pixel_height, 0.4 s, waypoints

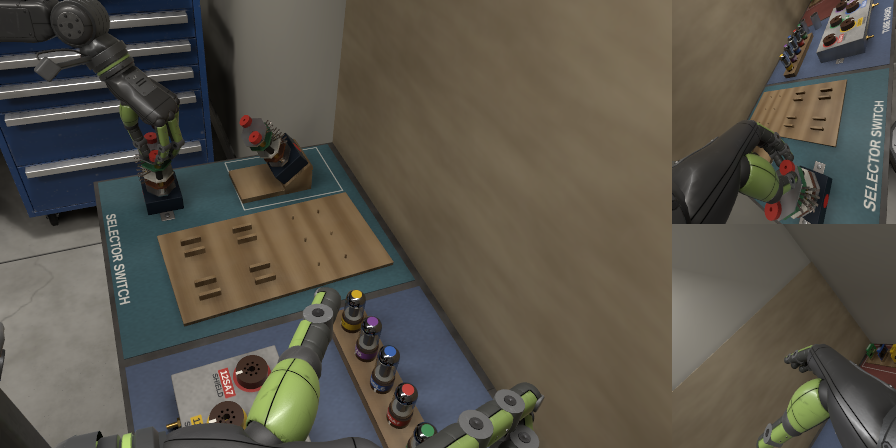R 64 247 162, 56 14 82, 83 -6 -55, 96, tips 15 -12 123, 21 106 124, 4 106 125, -13 107 122, -28 104 102. L -257 560 733, -1 100 0, -93 -1 36, 13, tips 17 -33 124, 23 -60 125, 6 -61 125, -10 -40 61, -21 -39 55. Base. Camera 684, 6 69 72, 100 -9 0

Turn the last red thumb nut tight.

R414353437 L154152124500556500487t498480493i499511497m500510496r500500497l500499497 B500500500
